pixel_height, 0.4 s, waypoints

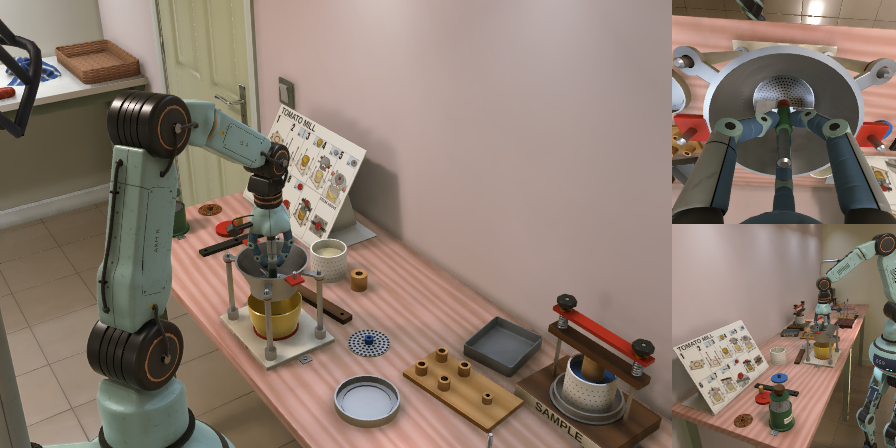R -144 857 1352, 0 100 1, -13 -1 99, 13, tips 0 -15 146, 13 7 146, -13 7 146. Base. Camera 1043, 0 49 87, 100 0 0

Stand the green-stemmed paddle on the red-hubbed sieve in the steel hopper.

R271264182500500500487t500513493i484490491m515491491 B500500500
